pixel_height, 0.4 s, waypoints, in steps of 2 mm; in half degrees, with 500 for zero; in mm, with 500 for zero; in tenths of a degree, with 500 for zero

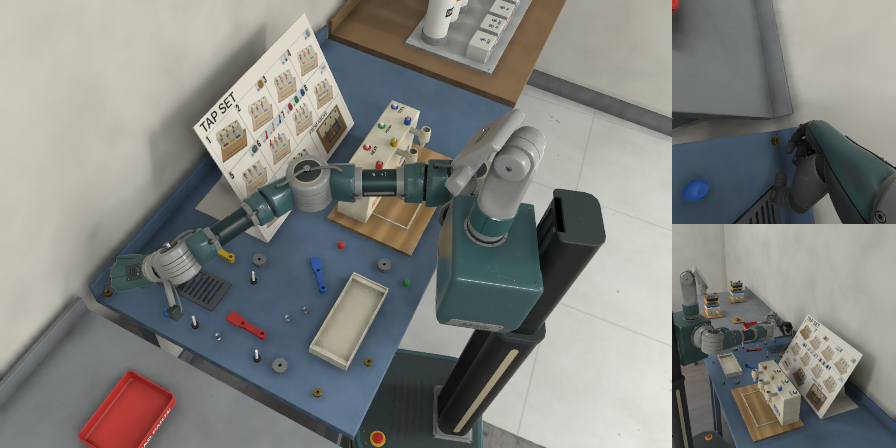R -388 1199 696, -20 88 43, -96 -10 -26, 16, tips 17 25 107, 17 68 108, 6 44 75, -10 40 66, -21 39 60. Base. Camera 2042, 5 80 59, 100 -7 0

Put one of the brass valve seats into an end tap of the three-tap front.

R135281422496524504501t500500500i499500500m500500500r500500499l500501499 B500500500
